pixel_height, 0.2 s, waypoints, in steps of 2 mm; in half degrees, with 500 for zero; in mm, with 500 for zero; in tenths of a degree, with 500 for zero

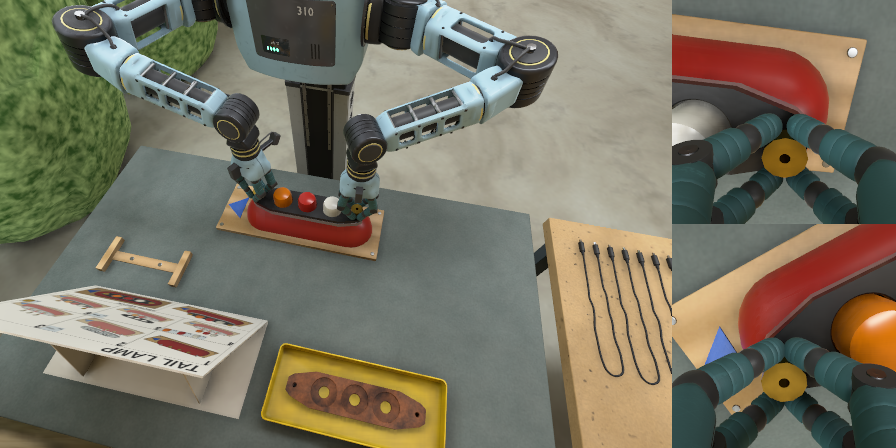R -181 647 499, 0 100 0, 78 0 -62, 0, tips 19 -7 131, 19 8 132, -19 8 132, -19 -7 132. L 57 647 447, 0 100 0, 99 0 -10, 2, tips 19 9 131, 19 -9 132, -19 -8 131, -19 9 132. Base. Camera 1570, 1 85 53, 100 -1 0

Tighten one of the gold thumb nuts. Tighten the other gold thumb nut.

R257190461500563500500t500506497i500490494m500489494r500511494 L356208461500563500498t500491496i500513493m500512494r500487493 B500500500
